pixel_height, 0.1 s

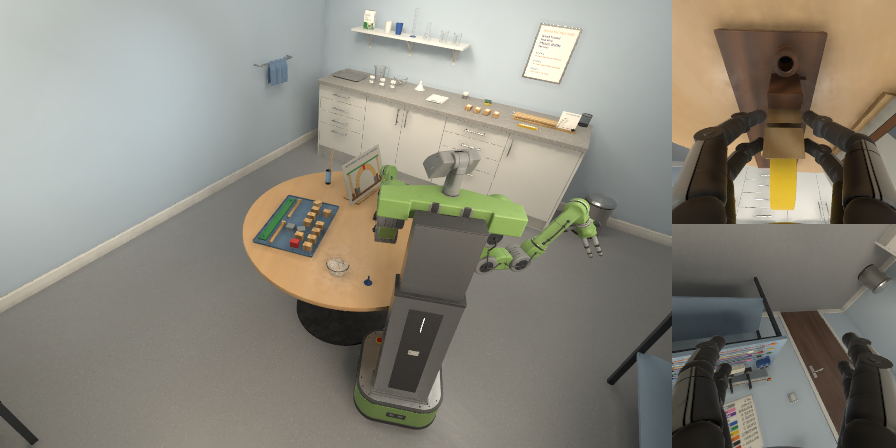R 1207 989 1256, 69 71 12, 19 -34 92, 126, tips 18 -74 147, 18 74 147, -18 74 147, -18 -74 147. L 387 1213 1838, 17 93 32, -88 0 48, 39, tips 18 28 147, 18 -28 147, -18 -28 146, -18 28 146. Base. Camera 1332, 3 61 79, 100 -6 0

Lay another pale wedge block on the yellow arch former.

R592239342500500500500t500500500i500500500m500500500r500500500 L387200112500500500501t500500500i500500500m500510498r500490499 B500500500
